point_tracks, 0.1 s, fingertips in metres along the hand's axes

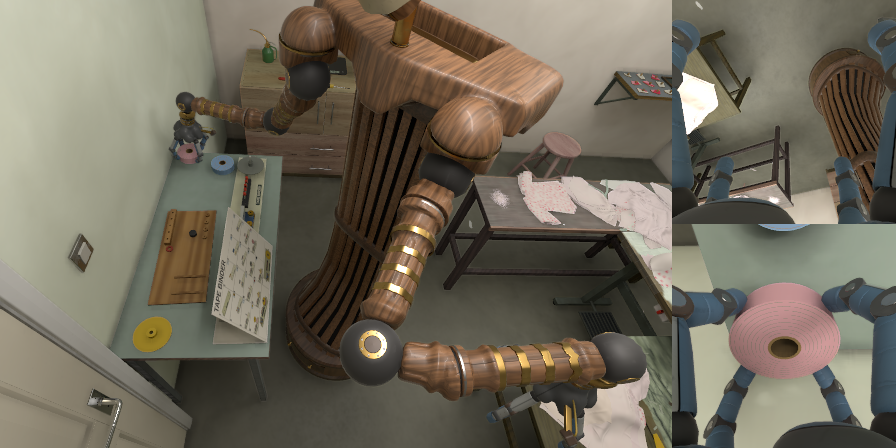R -700 -346 1747, -26 59 77, -67 47 -58, 103, tips 0 -61 178, 62 0 179, 0 62 178, -61 0 179. L 448 397 843, -10 60 79, -90 28 -32, 195, tips 0 110 179, 110 0 179, 0 -110 179, -110 0 179. Base. Camera 1339, 10 -60 -79
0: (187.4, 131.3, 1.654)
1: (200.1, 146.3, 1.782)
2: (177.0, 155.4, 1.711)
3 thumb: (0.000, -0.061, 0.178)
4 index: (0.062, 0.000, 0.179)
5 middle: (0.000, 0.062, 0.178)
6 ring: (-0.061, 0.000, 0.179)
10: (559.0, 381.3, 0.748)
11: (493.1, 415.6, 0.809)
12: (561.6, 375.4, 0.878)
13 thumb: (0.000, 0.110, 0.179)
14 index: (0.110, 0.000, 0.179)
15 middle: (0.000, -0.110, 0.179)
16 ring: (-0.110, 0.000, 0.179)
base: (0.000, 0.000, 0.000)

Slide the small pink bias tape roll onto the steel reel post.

0: (197.1, 128.2, 1.642)
1: (208.0, 144.2, 1.765)
2: (187.8, 152.2, 1.703)
3 thumb: (0.000, -0.048, 0.176)
4 index: (0.043, 0.000, 0.175)
5 middle: (0.000, 0.044, 0.175)
6 ring: (-0.043, 0.000, 0.175)
10: (559.2, 381.5, 0.748)
11: (493.2, 415.6, 0.809)
12: (561.7, 375.5, 0.878)
